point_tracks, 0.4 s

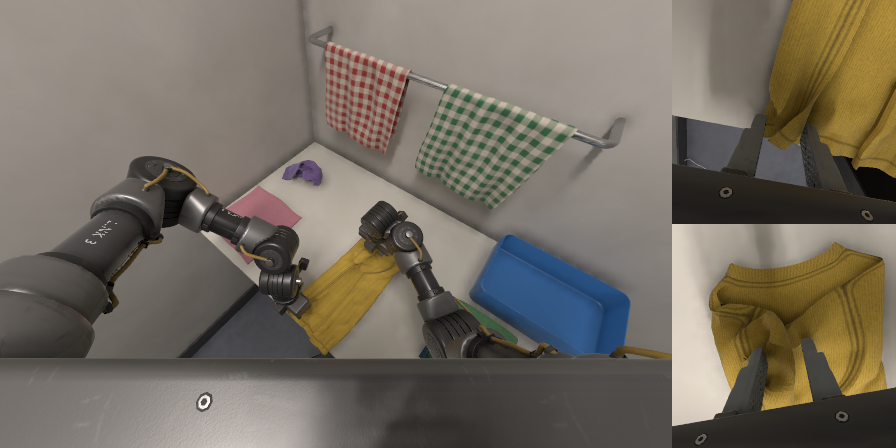R 133 81 812, 11 44 89, 73 58 -38, 34. L -119 241 715, 2 57 82, 77 51 -38, 34. Base. Head 0 56. Camera 758, 0 -56 -83
0: (377.2, 232.8, 0.705)
1: (369.3, 242.6, 0.822)
2: (382.3, 252.7, 0.802)
10: (286.3, 292.2, 0.616)
11: (300.4, 312.6, 0.704)
12: (287.2, 300.6, 0.725)
base: (0.000, 0.000, 0.000)
head: (0.001, 0.977)

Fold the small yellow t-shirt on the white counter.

0: (376.1, 230.7, 0.697)
1: (368.3, 241.0, 0.814)
2: (381.3, 251.1, 0.794)
10: (283.9, 287.4, 0.625)
11: (302.9, 311.9, 0.701)
12: (290.2, 301.0, 0.729)
